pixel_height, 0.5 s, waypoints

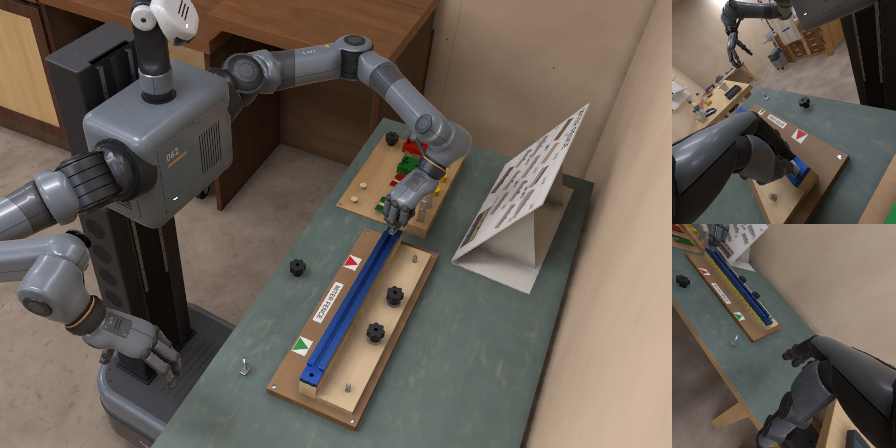R -272 997 664, 0 100 0, 100 0 -9, 96, tips 17 -13 122, 29 106 123, 6 107 125, -18 107 121. L 199 1090 1129, -7 100 -1, 72 6 69, 0, tips 17 -42 124, 24 -57 125, 6 -51 124, -13 -42 59. Camera 1179, 4 70 71, 100 -6 0

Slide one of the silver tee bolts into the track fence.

R139361182t500500500i500500500m500500500r500500500 L395220090505505505501t500496499i500504499m500501499r500500500
